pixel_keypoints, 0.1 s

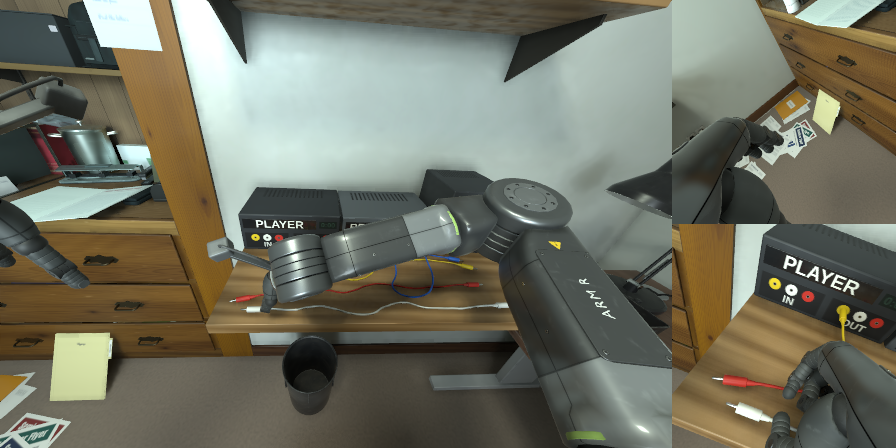R -138 152 456, -40 79 46, -2 -51 86, 5, tips 18 32 106, 18 62 108, 6 43 74, -10 40 66, -21 39 60. L -354 55 263, -2 76 65, 98 14 -13, 96, tips 15 12 123, 21 -106 124, 4 -106 125, -13 -107 122, -28 -104 102. Base. Head -20 22. Camera 406, 6 -86 -51

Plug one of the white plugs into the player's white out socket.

R447551499430620504431609492t500500500i500500500m500500500r500500500l500500500 L108434499241581500162556499m500500500 B500500500
